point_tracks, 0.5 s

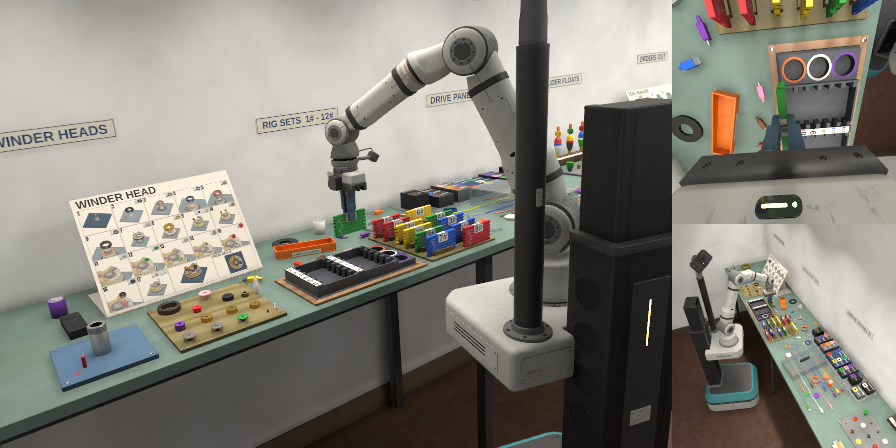R 36 -23 1422, 9 96 28, 56 19 -81, 9. Base. Camera 509, -8 -95 -28
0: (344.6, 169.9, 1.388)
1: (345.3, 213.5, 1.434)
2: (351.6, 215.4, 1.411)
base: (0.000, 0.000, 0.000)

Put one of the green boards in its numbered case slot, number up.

0: (309.4, 181.7, 1.317)
1: (312.0, 227.7, 1.358)
2: (316.2, 229.2, 1.342)
